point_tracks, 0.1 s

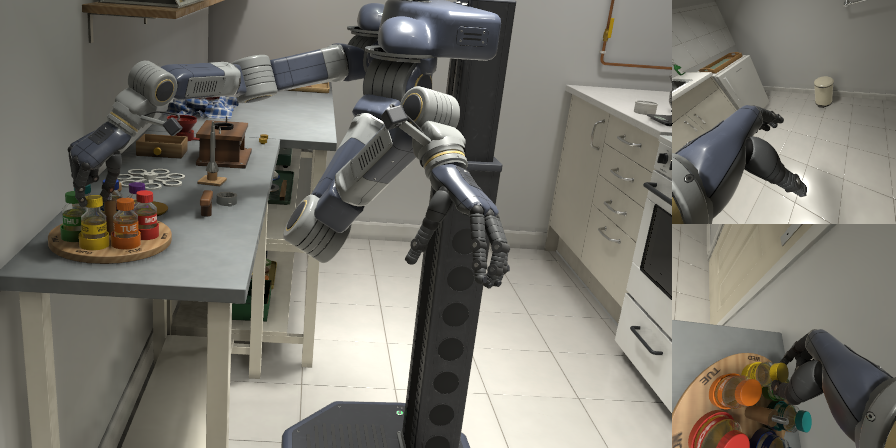R -445 -48 1329, -25 85 46, -62 23 -75, 15, tips 15 25 124, 15 66 125, 7 45 63, -10 43 56, -22 41 51. L 146 54 953, -28 96 -3, -69 -18 70, 96, tips 15 12 123, 21 -106 124, 4 -106 125, -13 -107 122, -28 -104 102. Base. Camera 546, 7 -94 -34
0: (98.4, 137.5, 1.274)
1: (100.3, 195.0, 1.342)
2: (83.7, 198.9, 1.315)
3: (0.015, 0.025, 0.124)
4: (0.015, 0.066, 0.125)
5: (0.007, 0.045, 0.063)
6: (-0.010, 0.043, 0.056)
7: (-0.022, 0.041, 0.051)
10: (470.8, 176.9, 0.957)
11: (412.2, 255.3, 0.994)
12: (482.8, 274.3, 0.912)
13: (0.015, 0.012, 0.123)
14: (0.021, -0.106, 0.124)
15: (0.004, -0.106, 0.125)
16: (-0.013, -0.107, 0.122)
17: (-0.028, -0.104, 0.102)
base: (0.000, 0.000, 0.000)

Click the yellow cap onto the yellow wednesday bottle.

0: (102.2, 141.3, 1.269)
1: (96.5, 196.5, 1.337)
2: (87.0, 198.7, 1.322)
3: (0.016, 0.034, 0.122)
4: (0.016, 0.057, 0.123)
10: (470.6, 176.7, 0.957)
11: (412.1, 255.1, 0.993)
12: (482.7, 274.1, 0.912)
